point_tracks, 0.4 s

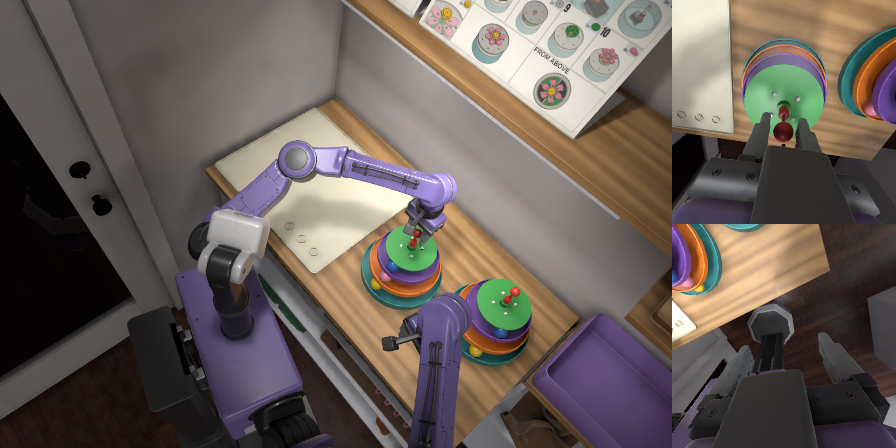R 171 274 1032, -8 53 84, 43 79 -45, 94. L 222 28 1344, -8 53 85, 65 67 -36, 38. Base. Camera 1367, 8 -53 -84
0: (431.2, 334.5, 0.930)
1: (403.6, 329.8, 1.057)
2: (430.8, 379.1, 1.006)
10: (426.7, 209.0, 1.243)
11: (423.9, 240.5, 1.334)
12: (408.9, 226.1, 1.355)
base: (0.000, 0.000, 0.000)

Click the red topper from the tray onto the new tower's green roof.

0: (430.8, 334.4, 0.929)
1: (403.3, 329.7, 1.056)
2: (430.6, 379.1, 1.005)
10: (427.7, 206.5, 1.232)
11: (424.8, 238.4, 1.323)
12: (409.7, 223.9, 1.344)
